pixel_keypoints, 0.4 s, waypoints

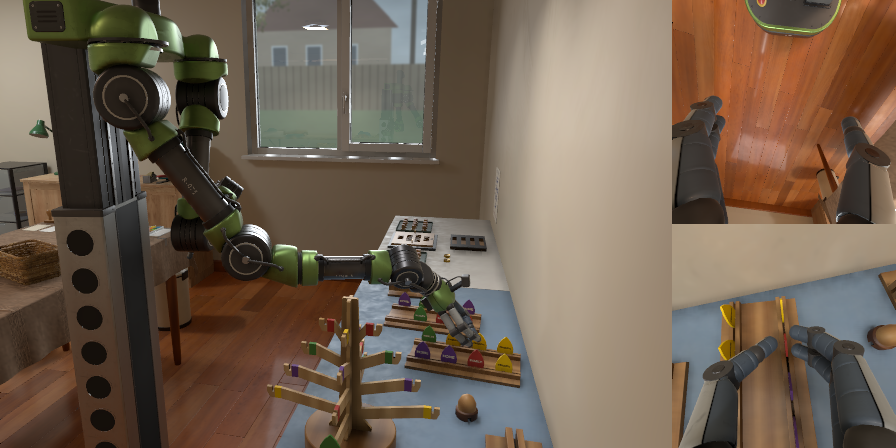R 314 258 1164, 61 79 -9, -37 19 -91, 14, tips 0 -16 145, 12 14 146, -12 15 146. L -426 107 1727, 0 97 24, -100 -1 4, 126, tips 0 75 145, 12 -74 147, -12 -74 147. Base. Camera 1404, 0 -97 -24

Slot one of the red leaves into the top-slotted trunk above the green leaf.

R601618502635675504632685499t500500500i500500500m500499500 L373494500354545500396545500 B500500500
